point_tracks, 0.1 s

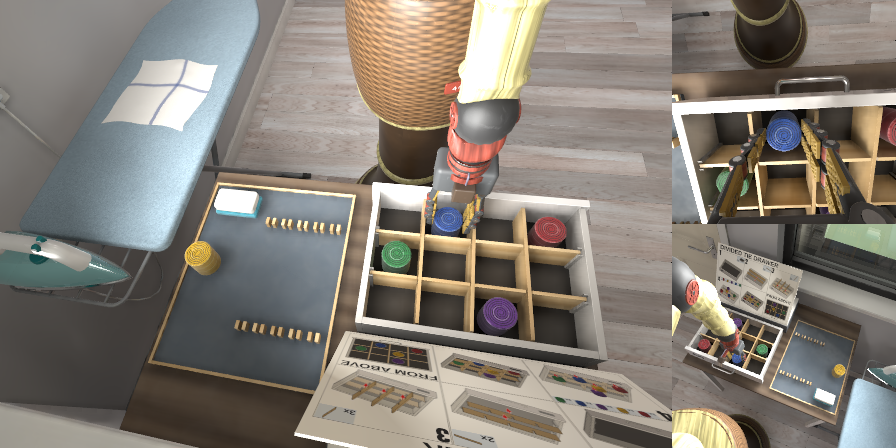R 221 -13 730, 10 47 87, 98 11 -17, 57. Camera 728, -11 -47 -87
0: (460.1, 180.9, 0.625)
1: (428.1, 214.1, 0.736)
2: (468.9, 218.4, 0.723)

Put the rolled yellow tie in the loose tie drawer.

0: (460.7, 179.7, 0.621)
1: (425.0, 212.9, 0.734)
2: (472.6, 217.9, 0.719)
